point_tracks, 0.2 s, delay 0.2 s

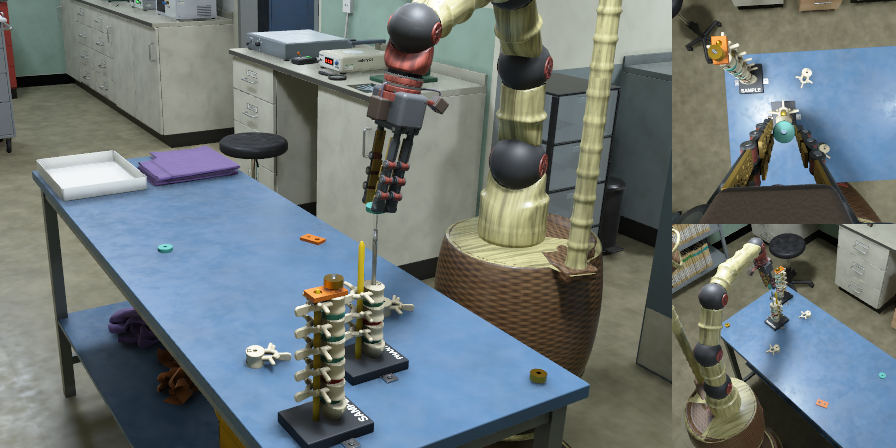R 70 -47 1360, -20 95 25, -50 -32 80, 35. Base. Camera 749, 2 -94 -35
0: (392.3, 124.8, 1.330)
1: (385.9, 199.8, 1.338)
2: (368.2, 190.3, 1.382)
base: (0.000, 0.000, 0.000)

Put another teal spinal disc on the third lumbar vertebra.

0: (391.6, 140.2, 1.338)
1: (383.3, 213.6, 1.351)
2: (369.3, 205.7, 1.386)
